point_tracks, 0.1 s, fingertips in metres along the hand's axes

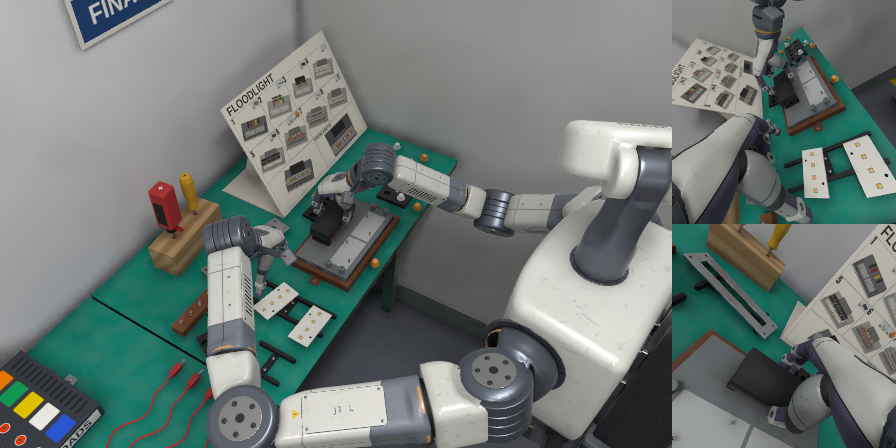R -7 -21 1398, 0 69 72, -86 -36 35, 48, tips 15 15 125, 23 78 126, 6 78 125, -10 43 56, -22 42 51. L -131 94 1193, 0 69 72, -36 68 -64, 72, tips 16 13 123, 15 -106 124, 6 -43 74, -10 -40 66, -21 -39 60. Base. Camera 1068, 0 -69 -72
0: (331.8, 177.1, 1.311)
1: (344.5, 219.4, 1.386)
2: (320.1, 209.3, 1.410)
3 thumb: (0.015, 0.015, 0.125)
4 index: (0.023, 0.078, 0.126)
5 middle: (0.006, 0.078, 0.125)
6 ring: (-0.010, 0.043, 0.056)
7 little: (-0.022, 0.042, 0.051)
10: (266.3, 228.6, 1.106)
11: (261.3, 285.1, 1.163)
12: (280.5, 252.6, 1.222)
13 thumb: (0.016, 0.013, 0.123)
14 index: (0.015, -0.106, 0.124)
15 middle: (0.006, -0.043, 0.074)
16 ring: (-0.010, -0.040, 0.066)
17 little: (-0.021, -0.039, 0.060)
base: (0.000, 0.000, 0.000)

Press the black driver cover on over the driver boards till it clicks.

0: (331.8, 179.7, 1.317)
1: (341.8, 220.6, 1.394)
2: (322.7, 212.7, 1.413)
3 thumb: (0.019, 0.060, 0.108)
4 index: (0.021, 0.054, 0.120)
5 middle: (0.006, 0.055, 0.117)
6 ring: (-0.010, 0.044, 0.055)
10: (266.3, 228.6, 1.106)
11: (261.3, 285.1, 1.163)
12: (280.6, 252.6, 1.222)
13 thumb: (0.015, 0.012, 0.123)
14 index: (0.016, -0.105, 0.123)
15 middle: (0.006, -0.043, 0.073)
16 ring: (-0.010, -0.041, 0.065)
